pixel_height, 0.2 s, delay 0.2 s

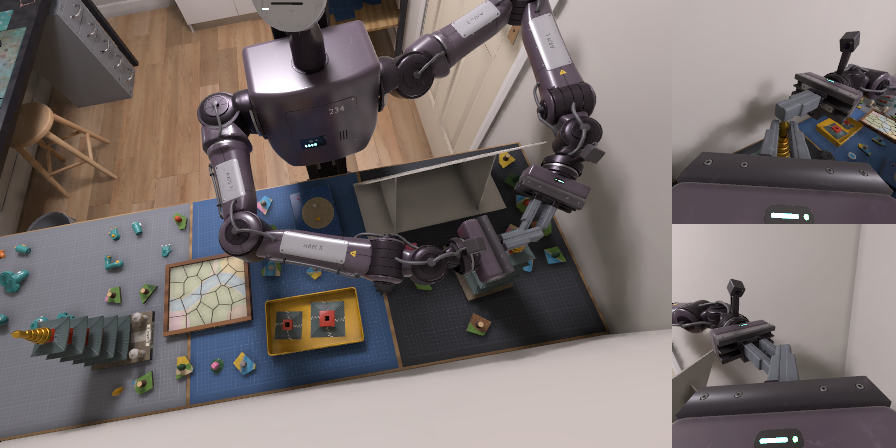R 322 584 210, 97 -2 26, 26 0 -97, 0. L 329 608 223, -48 27 -83, -87 -4 49, 14. Base. Camera 897, -7 92 38, 100 8 0

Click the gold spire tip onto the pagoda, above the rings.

R530237298500500503500 L528232287500500500486 B500500500
